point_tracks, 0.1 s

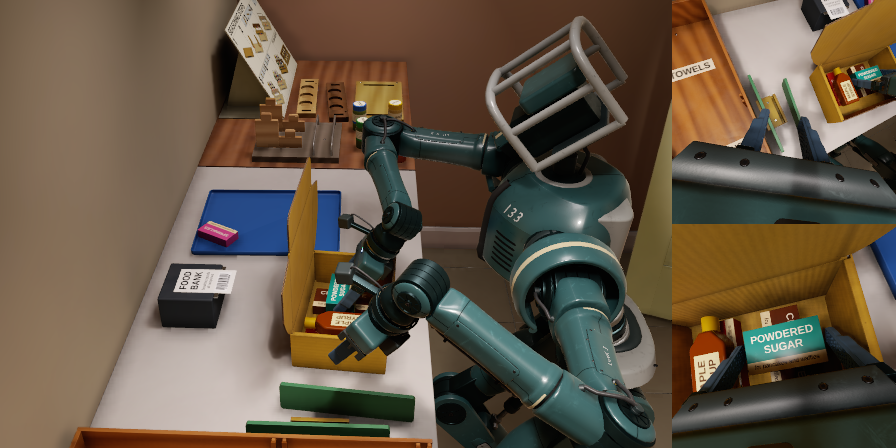R 16 135 1539, -52 68 52, 13 -54 83, 110. L 18 185 1142, -45 49 75, 62 -44 65, 41. Base. Camera 1005, -1 -84 -55
0: (375.4, 250.5, 1.477)
1: (339.0, 309.5, 1.485)
2: (346.5, 270.4, 1.593)
10: (386.2, 314.1, 1.052)
11: (358.8, 334.9, 1.162)
12: (334.2, 356.6, 1.122)
base: (0.000, 0.000, 0.000)

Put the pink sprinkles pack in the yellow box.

0: (377.7, 235.4, 1.459)
1: (340.7, 295.3, 1.467)
2: (348.2, 256.7, 1.575)
10: (386.4, 313.9, 1.052)
11: (358.9, 334.8, 1.162)
12: (334.4, 356.5, 1.122)
